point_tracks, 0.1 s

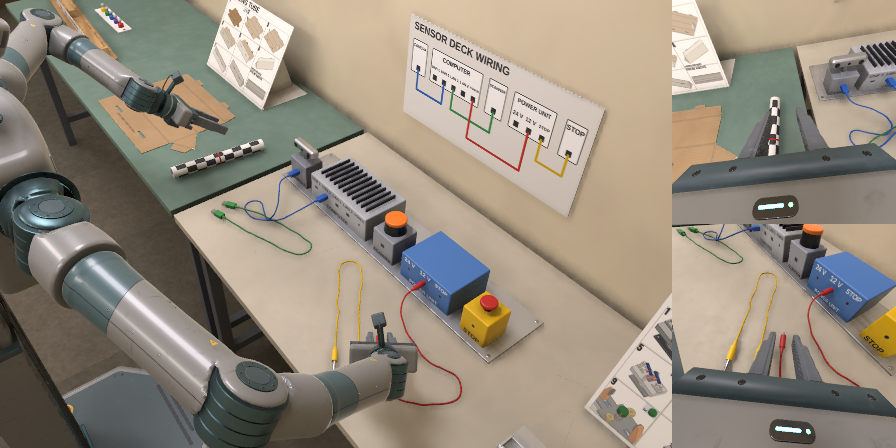R 96 249 1281, 3 -5 100, 100 3 -3, 30. L -339 -284 1696, 62 17 77, 59 54 -60, 45. Base. Camera 1100, -1 -74 -68
0: (381.5, 352.8, 1.161)
1: (367.4, 337.3, 1.281)
2: (390.5, 338.1, 1.280)
10: (183.2, 111.3, 1.603)
11: (222.6, 129.5, 1.676)
12: (211.9, 119.5, 1.715)
base: (0.000, 0.000, 0.000)

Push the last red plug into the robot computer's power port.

0: (380.8, 352.9, 1.187)
1: (367.2, 338.2, 1.308)
2: (389.8, 338.9, 1.306)
10: (183.5, 111.3, 1.604)
11: (222.8, 129.5, 1.677)
12: (212.2, 119.5, 1.715)
